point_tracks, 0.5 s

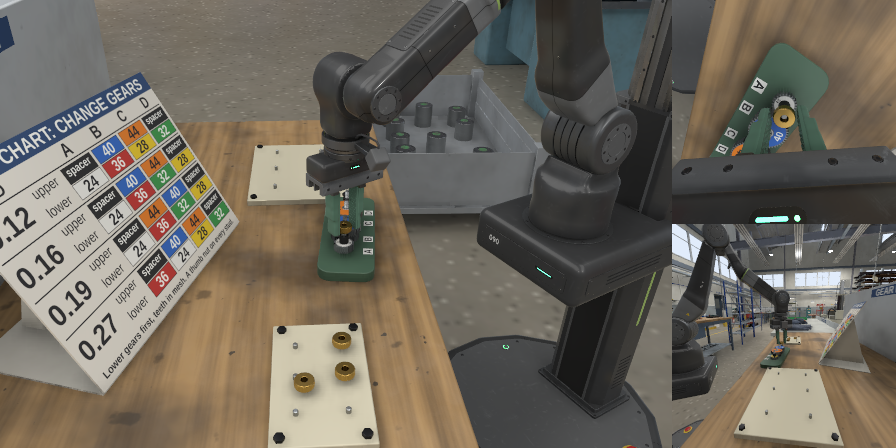R 13 -1 914, -1 86 51, -82 29 -50, 29. Camera 529, 0 -86 -50
0: (344.4, 152.0, 0.853)
1: (355.7, 218.1, 0.926)
2: (330.6, 226.9, 0.902)

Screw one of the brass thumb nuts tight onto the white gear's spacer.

0: (344.7, 151.6, 0.853)
1: (340.3, 214.6, 0.935)
2: (346.8, 229.9, 0.893)
